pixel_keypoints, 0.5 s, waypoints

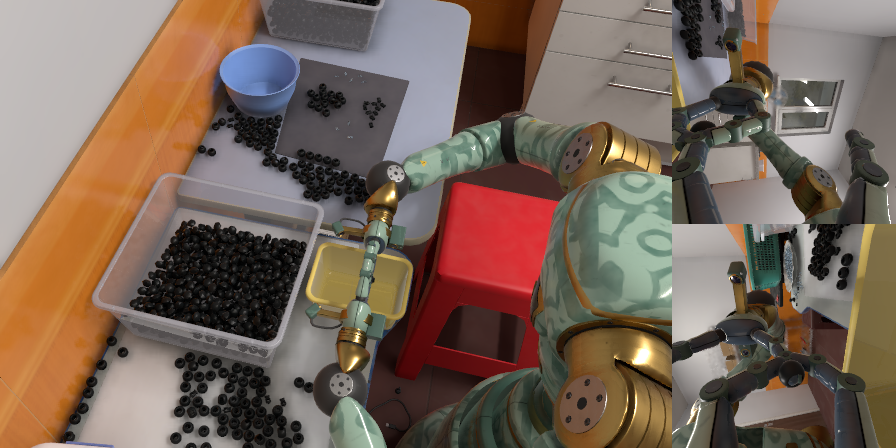R 42 86 904, -21 86 -46, 0 47 88, 0, tips 0 -3 87, 0 7 92. L 45 54 866, 23 -87 44, -2 -45 -89, 83, tips 0 50 96, 0 -53 94. Camera 1604, 3 -61 -79

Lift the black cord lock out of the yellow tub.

R544476505529579505529587504t500522472i500472455 L511690486532538499529591494t500500500i500502502
